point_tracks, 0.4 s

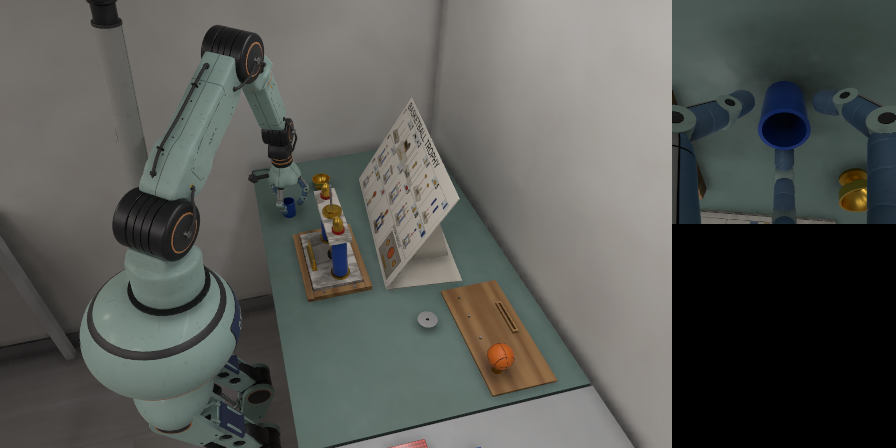R -144 -63 1537, 5 74 67, 24 -66 71, 53, tips 0 -35 146, 30 17 147, -29 17 147. Base. Camera 1010, -4 -75 -66
0: (282.6, 169.8, 1.457)
1: (283.5, 209.9, 1.511)
2: (291.0, 194.7, 1.563)
3: (0.000, -0.035, 0.146)
4: (0.030, 0.017, 0.147)
5: (-0.029, 0.017, 0.147)
base: (0.000, 0.000, 0.000)

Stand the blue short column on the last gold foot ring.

0: (282.8, 169.6, 1.457)
1: (284.2, 208.2, 1.516)
2: (290.2, 196.2, 1.558)
3: (0.000, -0.026, 0.146)
4: (0.022, 0.013, 0.147)
5: (-0.023, 0.013, 0.147)
